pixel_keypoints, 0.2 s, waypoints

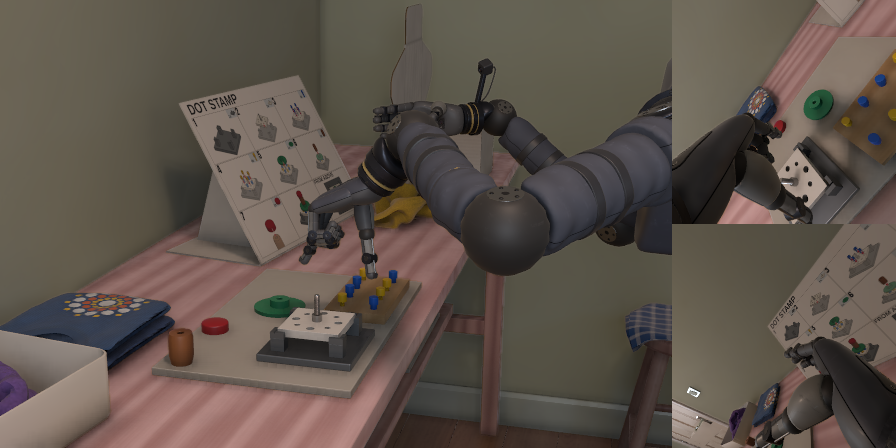R 131 -204 1892, -53 17 -83, -85 -11 52, 96, tips 15 -12 123, 21 106 124, 4 106 125, -13 107 122, -28 104 102. L 0 56 1445, -12 98 14, 85 17 -50, 69, tips 15 11 123, 15 -101 125, 6 -44 75, -10 -41 66, -22 -39 60. Base. Camera 562, 0 -96 -26

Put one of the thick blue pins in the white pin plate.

R597330500 L544441549538563546515552539t500473501i500525500m500500499l500500500 B500500500
